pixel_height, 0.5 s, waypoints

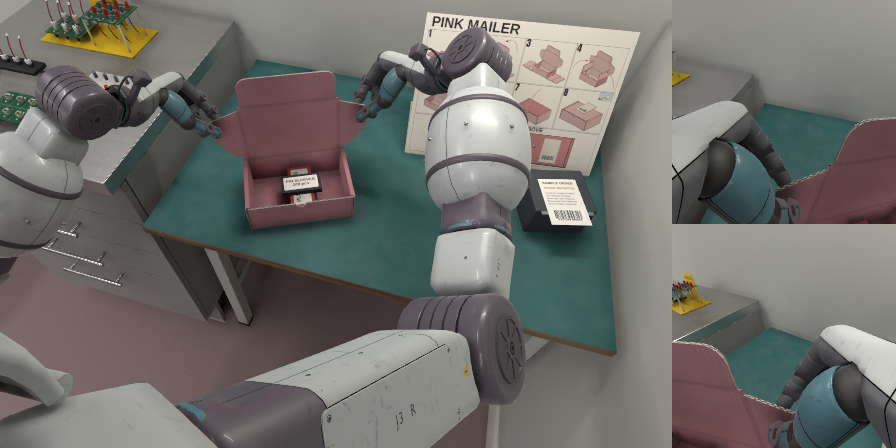R 51 566 684, -61 79 -10, -17 0 99, 5, tips 22 40 153, 24 75 155, 9 55 93. L -239 567 638, 62 78 9, 14 0 -99, 5, tips 22 -39 153, 24 -75 155, 9 -54 93. Base. Camera 740, 0 82 58, 100 0 0

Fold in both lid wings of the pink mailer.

R361107173500519500495t500509500i501491500m500500500 L213123172500482500495t499493500i501509500m500500501 B500500500
